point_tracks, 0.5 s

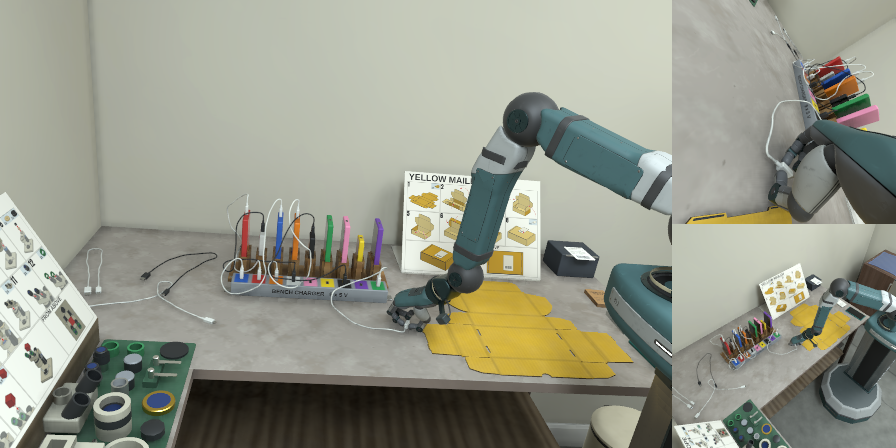R 171 250 1357, 0 81 59, -85 -31 42, 2, tips 18 35 107, 18 60 108, 6 43 74. Base. Camera 707, 10 -93 -37
0: (409.9, 289.8, 1.287)
1: (409.9, 328.1, 1.353)
2: (401.8, 324.7, 1.362)
3: (0.018, 0.035, 0.107)
4: (0.018, 0.060, 0.108)
5: (0.006, 0.043, 0.074)
base: (0.000, 0.000, 0.000)

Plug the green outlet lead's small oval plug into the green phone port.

0: (409.9, 289.7, 1.287)
1: (409.6, 328.0, 1.353)
2: (402.1, 324.8, 1.362)
3: (0.019, 0.039, 0.104)
4: (0.020, 0.053, 0.106)
5: (0.007, 0.043, 0.071)
